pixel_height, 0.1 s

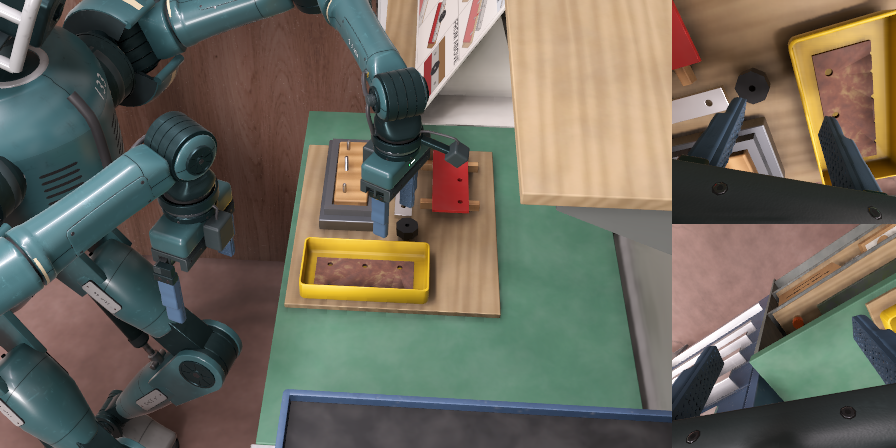R -177 888 826, 0 100 0, 41 0 91, 110. L 68 972 1027, 0 100 0, -55 -1 -84, 63. Base. Camera 1049, -1 69 72, 100 2 0

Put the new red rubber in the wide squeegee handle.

R201277162 L410196075500535500508 B500500500
